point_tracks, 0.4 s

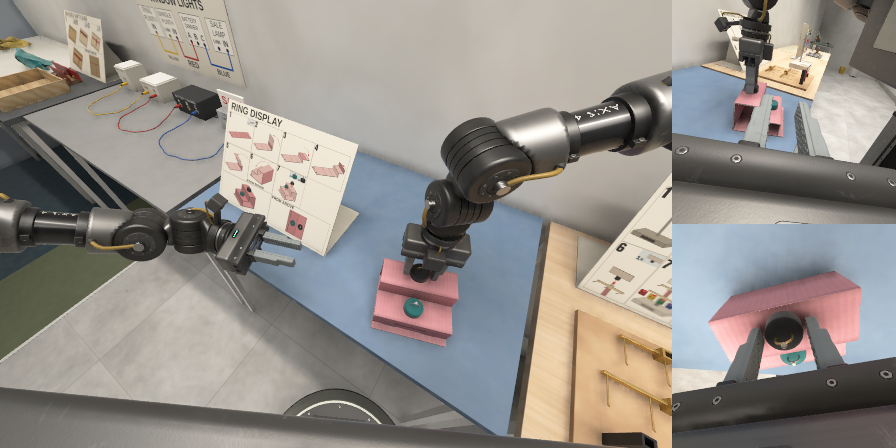R 181 101 540, 0 65 76, 97 20 -16, 47. L -82 54 469, 97 20 -16, -25 77 -59, 26. Base. Camera 1400, 0 -65 -76
0: (437.6, 236.1, 0.448)
1: (404.0, 266.7, 0.545)
2: (436.2, 273.9, 0.534)
10: (232.2, 238.6, 0.488)
11: (286.2, 262.7, 0.455)
12: (295.1, 241.8, 0.483)
base: (0.000, 0.000, 0.000)

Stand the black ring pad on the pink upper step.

0: (438.4, 235.2, 0.445)
1: (402.2, 265.6, 0.543)
2: (439.3, 273.9, 0.530)
10: (232.2, 238.6, 0.488)
11: (286.3, 262.7, 0.455)
12: (295.1, 241.8, 0.483)
